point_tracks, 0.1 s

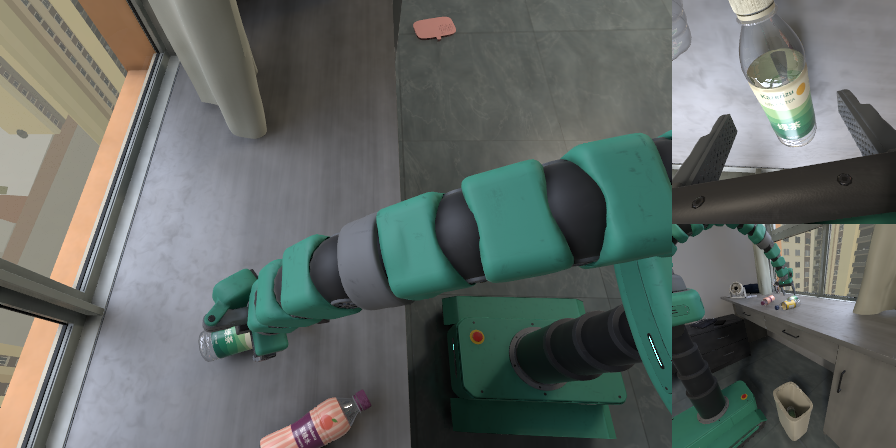R -147 188 683, -35 41 84, 26 91 -34, 90. Camera 1576, -5 -43 -90
0: (266.4, 313.2, 0.581)
1: (247.9, 297.6, 0.701)
2: (259.3, 358.3, 0.664)

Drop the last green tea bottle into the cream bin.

0: (262.8, 316.5, 0.612)
1: (245.1, 301.6, 0.731)
2: (256.3, 359.8, 0.693)
